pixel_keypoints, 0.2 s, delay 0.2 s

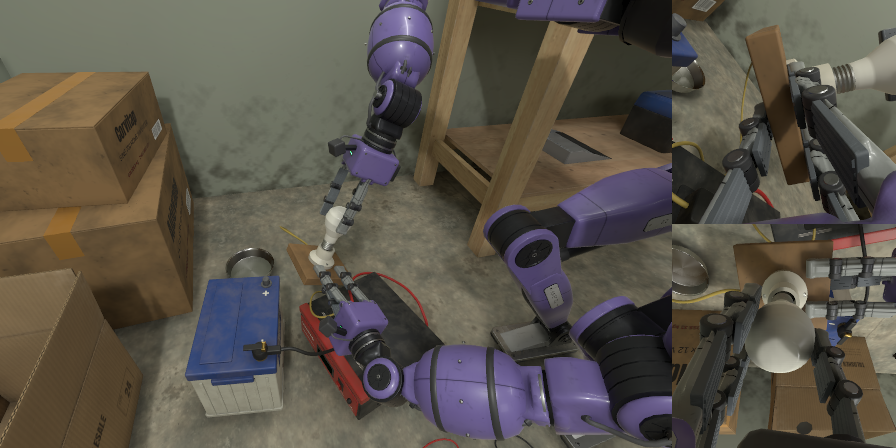R 11 -14 702, -40 81 43, 18 53 -83, 50. L -16 119 728, -41 -58 70, 40 -81 -43, 20. Camera 806, 3 -78 -63

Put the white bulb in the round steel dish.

R534398486506464485510485491 L516644499494574504490584492
